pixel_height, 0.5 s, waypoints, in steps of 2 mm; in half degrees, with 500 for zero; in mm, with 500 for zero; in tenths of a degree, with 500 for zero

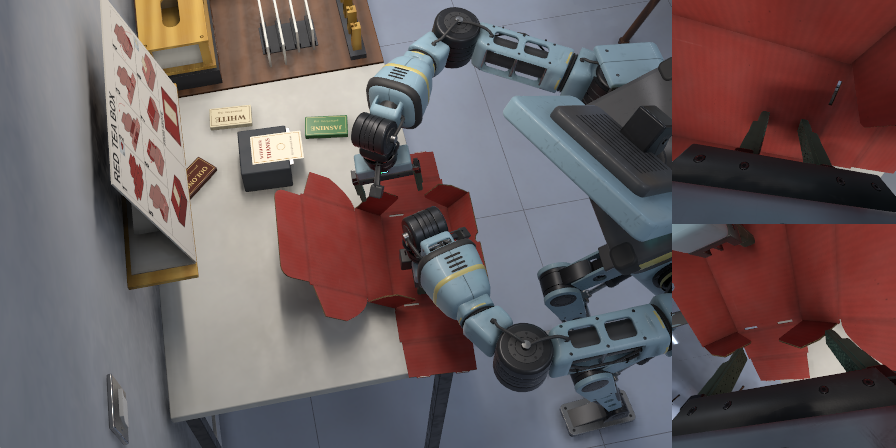R 45 1567 1002, 16 99 2, -98 16 -10, 110. L 102 1653 834, -1 100 0, 12 0 -99, 42. Base. Camera 2468, -4 86 51, 100 5 0

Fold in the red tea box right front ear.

R391191447500499499500 L419280401500500499501 B500500500
